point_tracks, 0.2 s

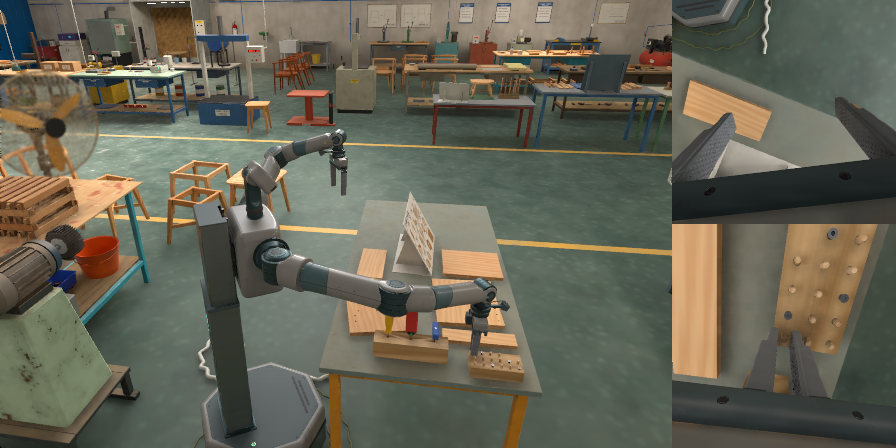R 502 459 1691, 1 90 44, -16 44 -89, 16. L 13 -181 2344, 1 90 44, -36 -40 84, 128. Base. Camera 1220, -1 -90 -44
0: (477.0, 322.5, 1.638)
1: (472.4, 345.6, 1.707)
2: (473.4, 352.3, 1.675)
10: (337.3, 164.5, 2.291)
11: (332.3, 182.4, 2.406)
12: (343.0, 192.3, 2.282)
base: (0.000, 0.000, 0.000)

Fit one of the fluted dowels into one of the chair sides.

0: (476.9, 322.4, 1.639)
1: (472.5, 347.0, 1.700)
2: (473.1, 350.7, 1.683)
10: (337.3, 164.5, 2.292)
11: (332.3, 182.4, 2.406)
12: (343.0, 192.3, 2.282)
base: (0.000, 0.000, 0.001)
